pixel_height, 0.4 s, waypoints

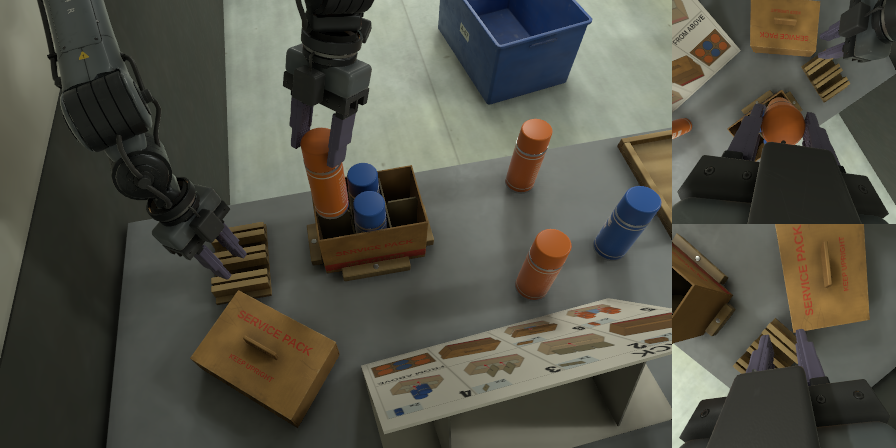R -237 674 371, 30 94 -17, -50 0 -86, 30. L -76 510 446, -22 93 -30, -80 0 60, 50. Base. Camera 819, -9 84 53, 99 10 0

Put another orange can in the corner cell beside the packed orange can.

R228260145500500500500 L327193201500501500490 B500500500
